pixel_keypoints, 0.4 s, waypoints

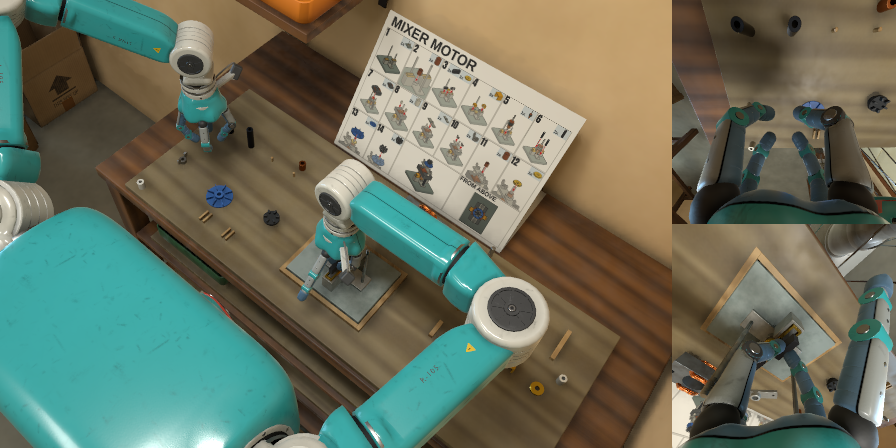R 3 66 1080, -5 54 84, -77 -56 31, 2, tips 0 -7 123, 93 0 111, 0 8 123, -93 0 111. L -244 -167 1184, -5 54 84, 99 -5 9, 32, tips 0 23 123, 22 0 123, 0 -22 123, -23 0 123. Base. Camera 1034, 6 -54 -84

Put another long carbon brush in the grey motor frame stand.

R505505507504564508497556506t500513491i500500500m500481487 L364301500t500500500i500500500m500500500r500500500
